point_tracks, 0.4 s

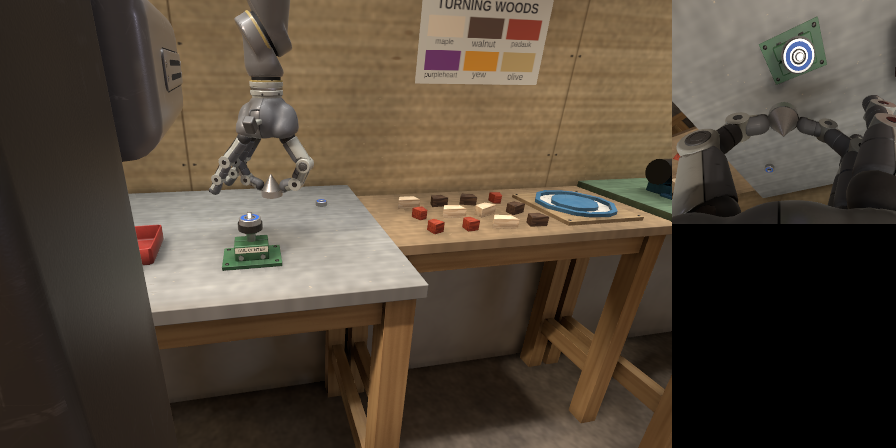R -129 -72 762, -2 92 38, -98 -10 20, 33, tips 0 -30 159, 30 107 170, 0 26 161, -30 109 169. Camera 1169, 2 -92 -38
0: (267.6, 126.4, 0.716)
1: (283.2, 188.4, 0.757)
2: (258.3, 186.3, 0.767)
3: (0.000, -0.030, 0.159)
4: (0.030, 0.107, 0.170)
5: (0.000, 0.026, 0.161)
6: (-0.030, 0.109, 0.169)

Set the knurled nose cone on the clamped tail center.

0: (248.9, 125.8, 0.662)
1: (262.9, 190.2, 0.717)
2: (242.8, 192.9, 0.699)
3: (0.000, -0.018, 0.153)
4: (0.030, 0.103, 0.172)
5: (0.000, 0.008, 0.152)
6: (-0.030, 0.111, 0.167)
